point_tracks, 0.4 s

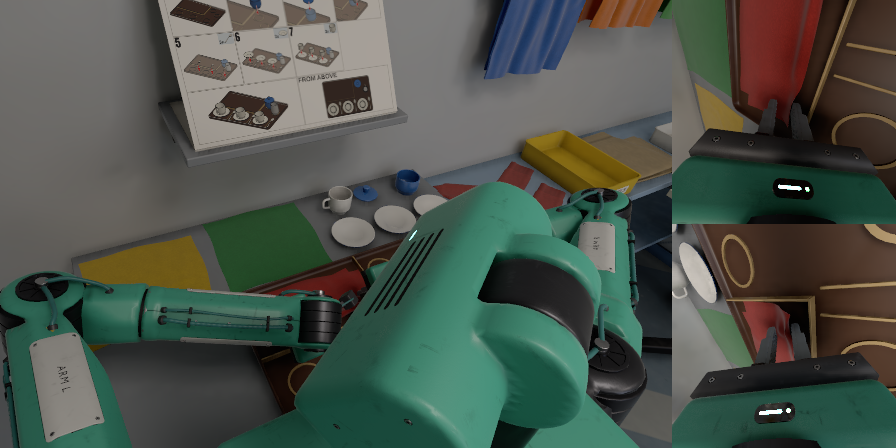R 64 160 960, -33 27 90, 35 93 -15, 22. L -97 209 883, -34 27 90, 34 93 -15, 22. Base. Camera 774, 8 -75 -65
0: (389.8, 290.5, 0.851)
1: (361.5, 289.0, 0.963)
2: (368.5, 307.8, 0.957)
10: (302.0, 326.1, 0.775)
11: (288.9, 340.3, 0.880)
12: (281.9, 319.7, 0.886)
base: (0.000, 0.000, 0.000)

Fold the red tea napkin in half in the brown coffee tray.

0: (389.1, 290.7, 0.851)
1: (360.8, 289.2, 0.962)
2: (367.8, 307.9, 0.956)
10: (301.0, 326.7, 0.774)
11: (288.1, 340.8, 0.880)
12: (281.1, 320.3, 0.886)
